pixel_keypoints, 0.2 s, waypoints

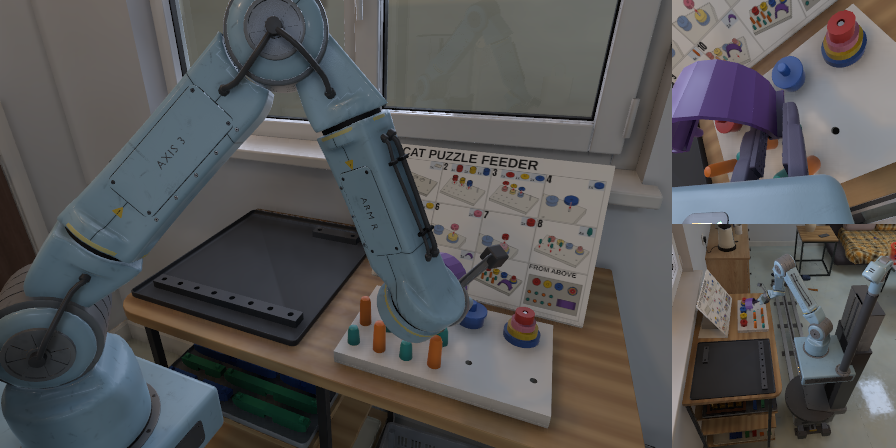R 194 122 671, 49 17 85, 69 51 -51, 14. Base. Camera 532, -3 -90 -44

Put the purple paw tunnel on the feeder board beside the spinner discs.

R680710393679659410694666422
